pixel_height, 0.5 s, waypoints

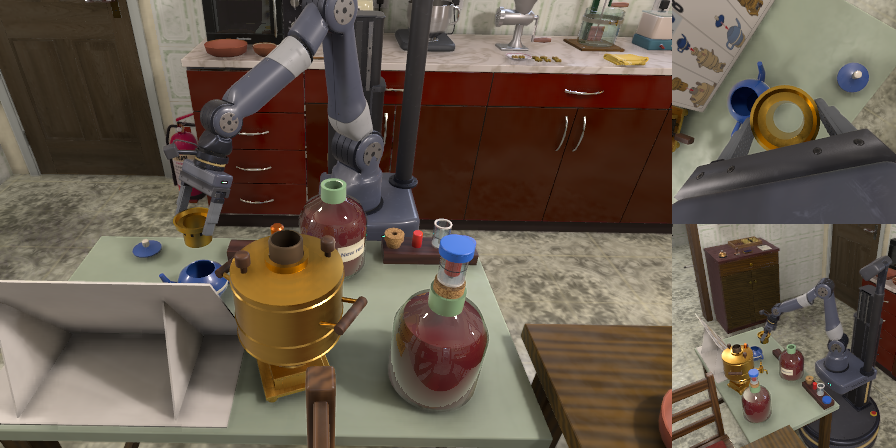R -294 539 807, -30 89 -35, -77 -1 64, 86. Base. Camera 672, 1 56 83, 100 -1 0

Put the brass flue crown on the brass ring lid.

R215193263500483500491 B500500500
